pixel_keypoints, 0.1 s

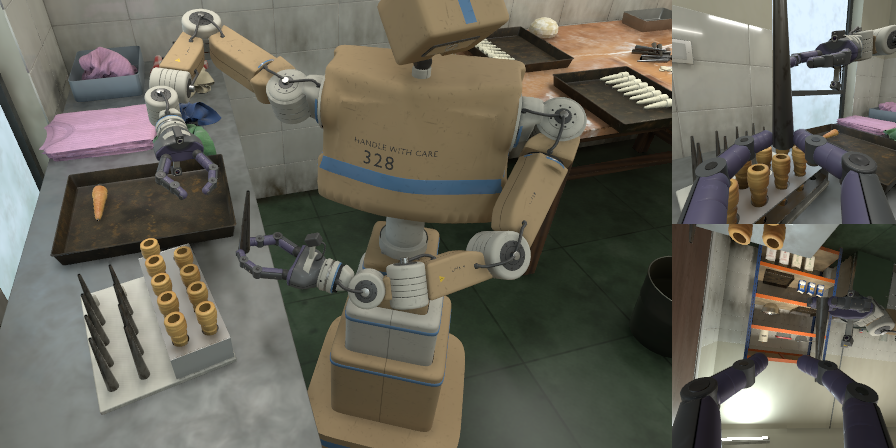R -261 -63 941, 42 76 -49, 88 -20 43, 27, tips 0 -23 146, 0 20 146. L -165 46 948, -94 -30 15, 31 -64 71, 16, tips 0 16 146, 0 -17 147. Base. Camera 863, 0 -77 -63

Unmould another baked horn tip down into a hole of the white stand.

R353381473368453480389443479t500501500i500499500 L471565500413529494409541505t500494497i500509497 B500500500
